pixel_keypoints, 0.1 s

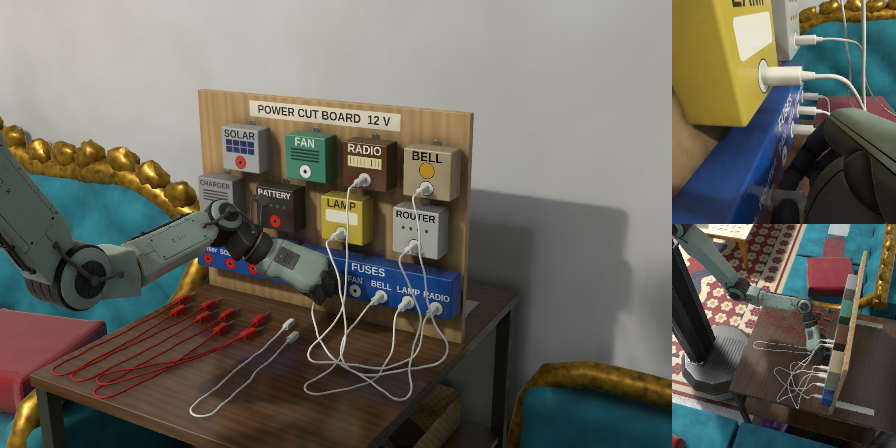R -16 131 1607, 39 56 73, 82 15 -56, 0, tips 19 44 127, 24 69 132, 8 54 75, -14 52 67. Base. Camera 694, -1 -95 -31

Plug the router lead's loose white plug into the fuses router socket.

R468544508490592508498595507t506522487i505476484m500500500r500500500 B500500500
